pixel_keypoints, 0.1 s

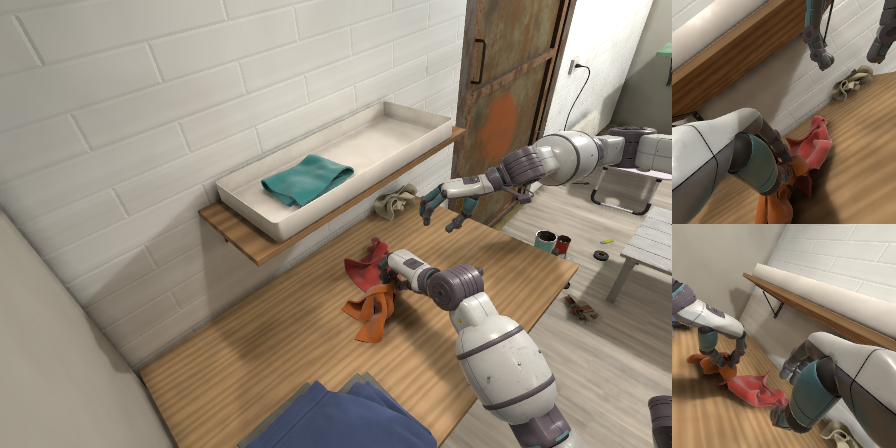R 286 -4 1034, -33 75 58, -94 -34 -10, 47, tips 21 25 153, 30 92 154, 6 92 154. L 158 157 997, -17 55 82, 58 73 -36, 1, tips 22 -50 151, 31 -70 154, 6 -72 155. Base. Camera 844, -11 -78 -61

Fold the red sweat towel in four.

R613453512602509511583499513t500502500i500499500m500499500 L572556497559589499556583496t503473488i498521491m501512494 B500500500
